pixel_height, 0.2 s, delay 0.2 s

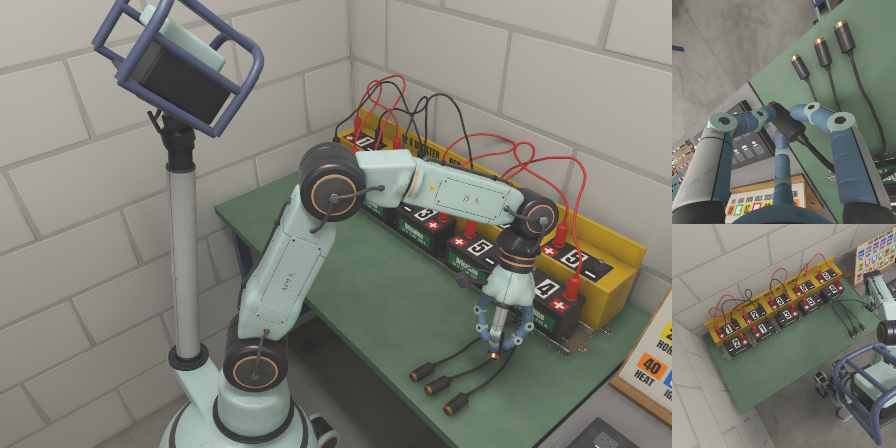R 256 770 631, -18 93 -33, 44 38 81, 22, tips 0 -19 146, 17 7 145, -18 7 145. Base. Camera 949, -3 61 80, 100 5 0

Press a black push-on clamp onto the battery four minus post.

R502295274521506488485t500518491i477488485m524487484 B500500500
